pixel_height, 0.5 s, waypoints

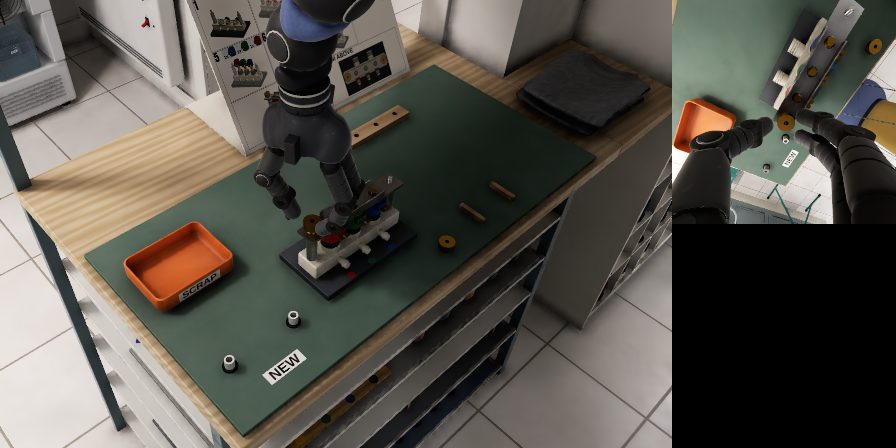R -12 645 643, 4 100 -2, 93 -4 -37, 28, tips 0 -26 176, 15 25 178, -15 25 178. Base. Camera 785, 3 72 69, 100 -4 0

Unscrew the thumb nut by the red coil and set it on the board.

R310210139500613499499t500500500i500500500m500500500 B500500500
